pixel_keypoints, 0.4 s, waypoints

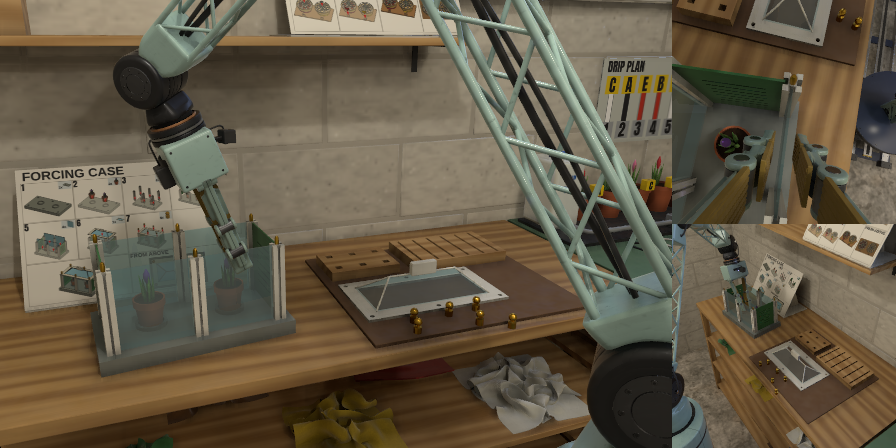R -179 57 1029, 31 84 44, 44 29 -85, 24. Camera 550, 1 -95 -32

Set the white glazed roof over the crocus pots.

R376431492400513492407525492
